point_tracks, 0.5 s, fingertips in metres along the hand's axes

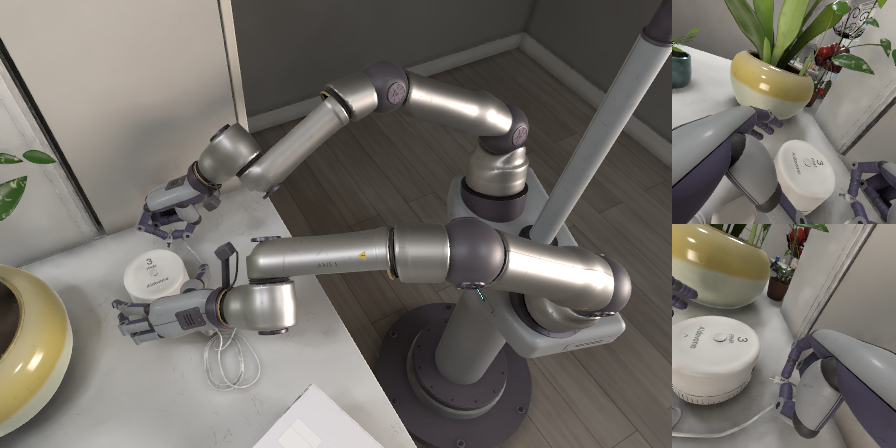R -327 31 1005, -14 77 62, -99 -14 -6, 0, tips 17 40 113, 24 61 114, 6 32 79, -11 28 71. L -299 113 881, -47 -20 86, 83 -43 35, 106, tips 17 24 129, 30 -126 131, 5 -127 131, -19 -127 127. Camera 852, 3 -61 -79
0: (165.6, 189.5, 0.931)
1: (174.5, 239.6, 1.006)
2: (164.3, 238.2, 1.004)
3 thumb: (0.017, 0.040, 0.113)
4 index: (0.024, 0.061, 0.114)
5 middle: (0.006, 0.032, 0.079)
6 ring: (-0.011, 0.028, 0.071)
10: (175.7, 312.6, 0.778)
11: (195.6, 271.2, 0.903)
12: (126.6, 306.0, 0.859)
13 thumb: (0.017, 0.024, 0.129)
14 index: (0.030, -0.126, 0.131)
15 middle: (0.005, -0.127, 0.131)
16 ring: (-0.019, -0.127, 0.127)

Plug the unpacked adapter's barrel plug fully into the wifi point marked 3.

0: (165.6, 189.5, 0.931)
1: (174.6, 239.6, 1.006)
2: (164.3, 238.2, 1.004)
3 thumb: (0.018, 0.043, 0.111)
4 index: (0.024, 0.057, 0.111)
5 middle: (0.005, 0.032, 0.079)
10: (170.3, 303.0, 0.807)
11: (190.2, 264.2, 0.933)
12: (123.3, 297.5, 0.889)
13 thumb: (0.016, 0.018, 0.132)
14 index: (0.029, -0.121, 0.133)
15 middle: (0.005, -0.124, 0.133)
16 ring: (-0.018, -0.122, 0.130)
